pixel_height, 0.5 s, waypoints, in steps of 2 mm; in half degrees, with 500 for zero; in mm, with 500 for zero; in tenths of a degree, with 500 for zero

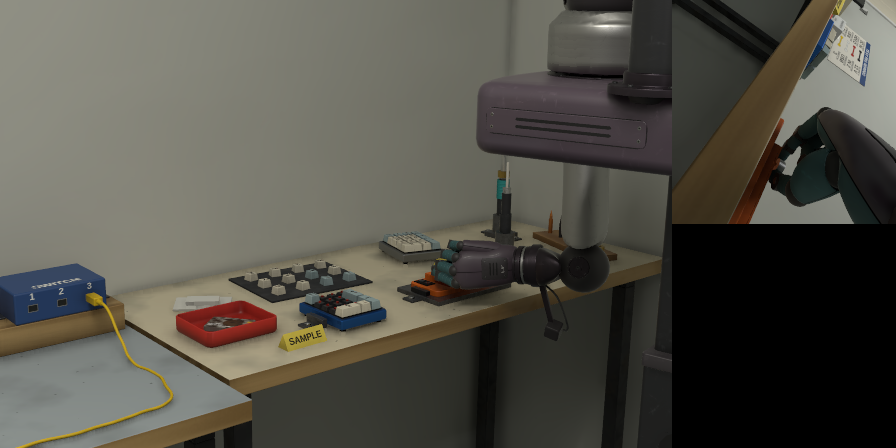R 180 447 1537, -46 12 88, -89 0 -46, 4, tips 16 33 124, 16 60 125, 6 44 67, -10 42 59, -22 41 53. Base. Camera 1311, 0 24 97, 100 0 0

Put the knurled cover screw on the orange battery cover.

R443270430499500500496t500503499i500499500m500500500r500499501l501499501 B500500500
